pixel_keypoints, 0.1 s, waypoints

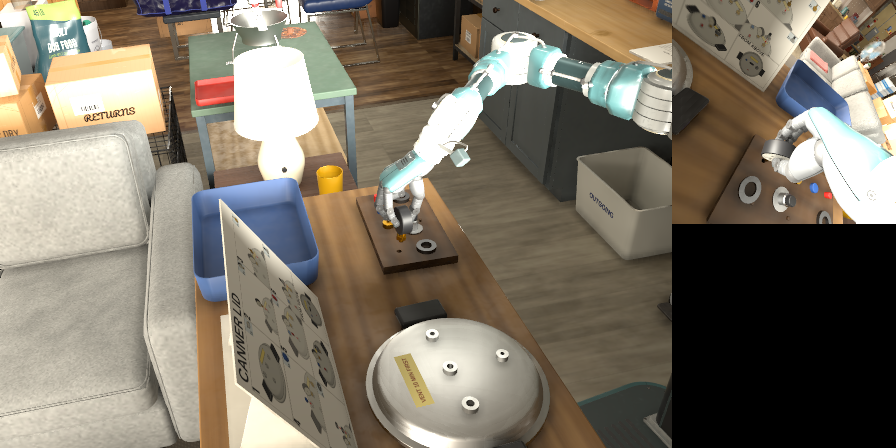R 131 -13 1265, 6 82 57, -98 15 -11, 17, tips 14 28 124, 25 58 126, 6 62 125, -10 40 59, -21 40 53. Base. Camera 829, -6 -82 -57

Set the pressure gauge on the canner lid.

R574425421580506425568509426t502517495i497490497m500493497r500501499l500501499 B500500500
